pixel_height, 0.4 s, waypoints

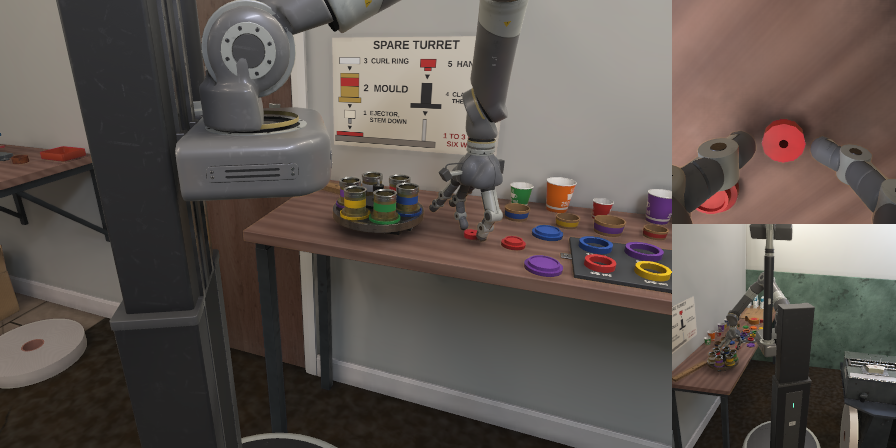R 314 426 996, 0 100 0, -36 0 93, 44, tips 0 -35 176, 30 122 160, 0 32 178, -30 125 156. Base. Camera 458, -1 39 92, 100 1 0

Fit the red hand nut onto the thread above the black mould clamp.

R471228024500500500476t500506500i500503497m500492500r500500500 B500500500
